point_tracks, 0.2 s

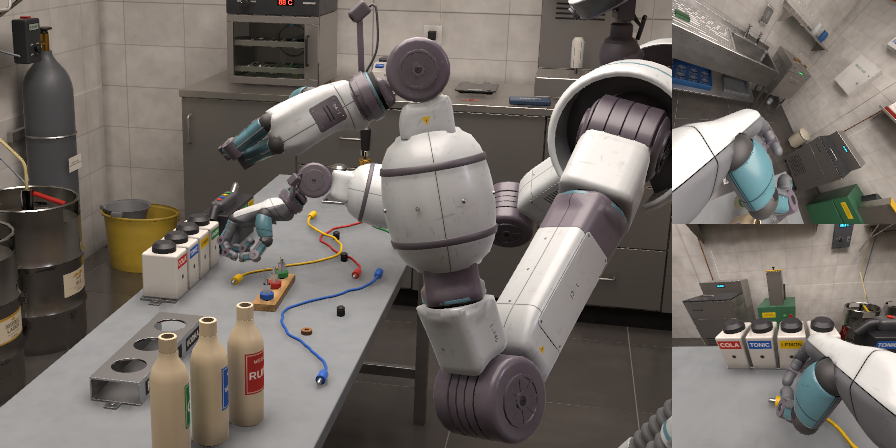R -216 85 2304, -25 93 -26, -91 -14 39, 0, tips 24 50 133, 27 72 136, 8 54 92. L -125 -111 1365, -72 20 67, 52 -49 70, 20, tips 24 -30 133, 25 -87 135, 9 -54 93. Base. Camera 1586, 1 -96 -28
0: (252.8, 211.1, 2.335)
1: (242.2, 261.7, 2.300)
2: (234.4, 260.3, 2.308)
3: (0.024, 0.050, 0.133)
4: (0.027, 0.072, 0.136)
5: (0.008, 0.054, 0.092)
10: (303.5, 114.3, 1.285)
11: (249.1, 132.7, 1.380)
12: (231.5, 145.7, 1.351)
13: (0.024, -0.030, 0.133)
14: (0.025, -0.087, 0.135)
15: (0.009, -0.054, 0.093)
base: (0.000, 0.000, 0.000)

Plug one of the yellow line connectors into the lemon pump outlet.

0: (259.0, 208.4, 2.353)
1: (253.2, 259.4, 2.318)
2: (240.6, 257.6, 2.328)
3: (0.024, 0.034, 0.135)
4: (0.025, 0.082, 0.136)
10: (303.7, 114.1, 1.286)
11: (249.3, 132.5, 1.380)
12: (231.7, 145.5, 1.352)
15: (0.008, -0.054, 0.094)
